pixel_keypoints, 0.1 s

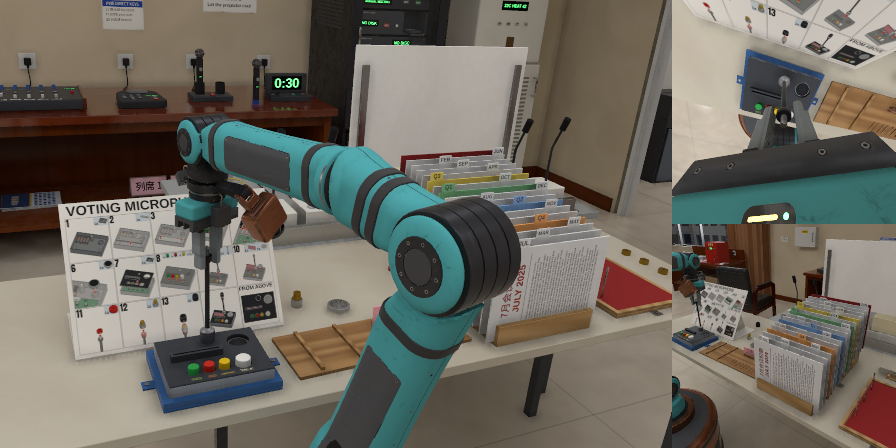R -235 64 1216, -7 93 36, 59 -26 77, 27. Base. Camera 737, 7 -93 -37

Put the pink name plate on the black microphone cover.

R371446496 B500500500
